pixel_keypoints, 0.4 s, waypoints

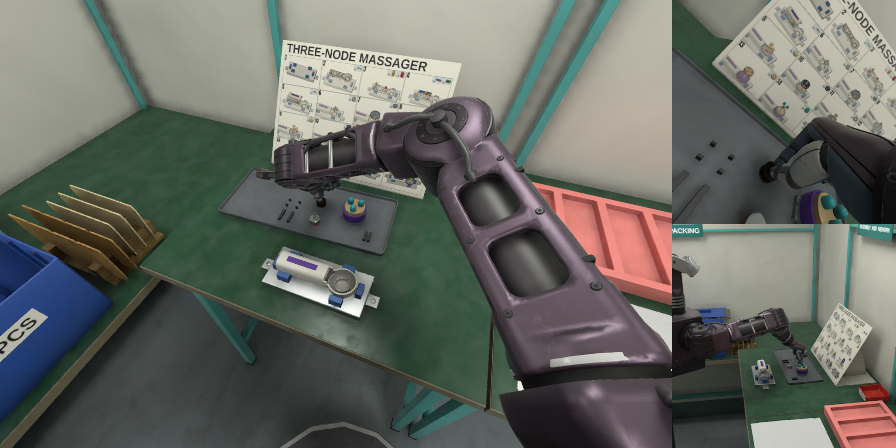R -36 -69 688, 6 59 80, 37 -76 53, 0, tips 13 32 105, 14 45 106, 5 37 61, -8 34 54, -18 33 49. Base. Camera 1315, 0 -65 -76

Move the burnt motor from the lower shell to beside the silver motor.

R478398506481463503486451508t500496500i499503500m500500500r500500500l500500500 B500500500
